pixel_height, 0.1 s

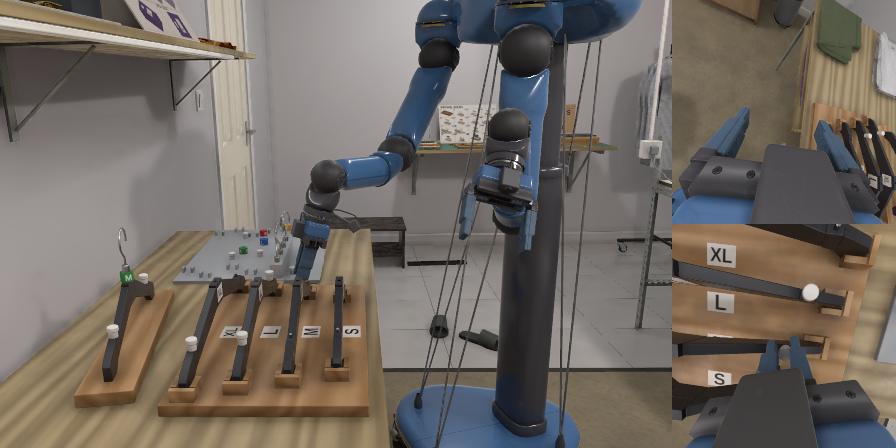R -87 424 1194, -29 95 -8, -26 0 96, 19. L 262 270 905, -24 77 -59, -96 -27 5, 94. Base. Camera 528, -1 25 97, 100 2 0

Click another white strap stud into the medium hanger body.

R301272100500500500481 L494238258
